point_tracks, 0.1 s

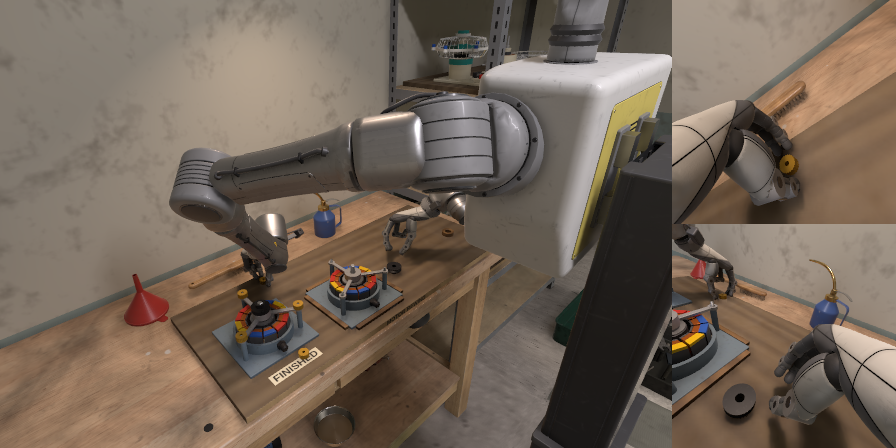R 182 73 1209, -24 96 16, -82 -29 50, 26, tips 15 29 134, 25 71 135, 7 71 135, -11 43 71. L -212 156 1158, 5 88 48, 68 32 -66, 39, tips 14 -23 134, 25 -78 135, 7 -78 135, -11 -43 72. Base. Camera 709, -4 -88 -47
0: (405.1, 209.1, 1.189)
1: (401.5, 249.5, 1.197)
2: (388.0, 244.8, 1.220)
3: (0.015, 0.029, 0.134)
4: (0.025, 0.071, 0.135)
5: (0.007, 0.071, 0.135)
6: (-0.011, 0.043, 0.071)
10: (256.5, 241.4, 1.101)
11: (268.0, 280.9, 1.139)
12: (256.9, 272.6, 1.178)
13: (0.014, -0.023, 0.134)
14: (0.025, -0.078, 0.135)
15: (0.007, -0.078, 0.135)
16: (-0.011, -0.043, 0.072)
base: (0.000, 0.000, 0.000)

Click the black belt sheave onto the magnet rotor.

0: (409.1, 209.4, 1.183)
1: (401.0, 249.7, 1.181)
2: (388.6, 244.1, 1.208)
3: (0.015, 0.030, 0.134)
4: (0.026, 0.072, 0.135)
6: (-0.011, 0.044, 0.071)
10: (256.5, 241.5, 1.101)
11: (268.1, 280.9, 1.139)
12: (256.9, 272.6, 1.178)
16: (-0.011, -0.043, 0.071)
